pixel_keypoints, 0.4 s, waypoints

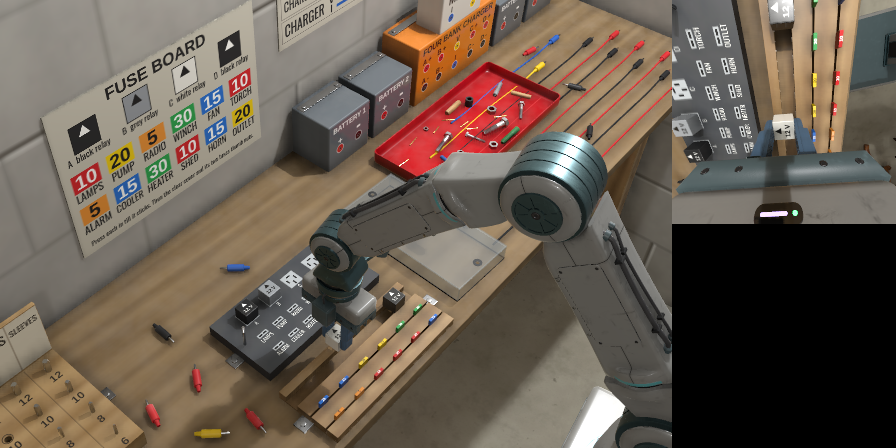R 2 177 1339, -2 69 72, 75 49 -44, 27. Base. Camera 1150, 1 -69 -72

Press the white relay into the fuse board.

R471523548467591540475600549 B500500500
